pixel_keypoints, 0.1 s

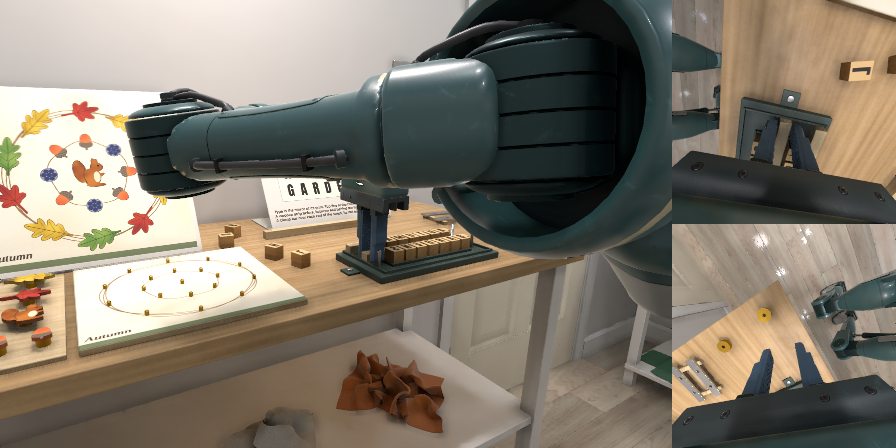R 378 -47 789, -1 97 26, 23 25 -94, 32. L 54 42 674, -1 97 25, -53 -22 82, 20. Base. Camera 234, 2 -97 -25

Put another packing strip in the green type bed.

R716359499697456499716465499 L534391491523504498543515485 B500500500
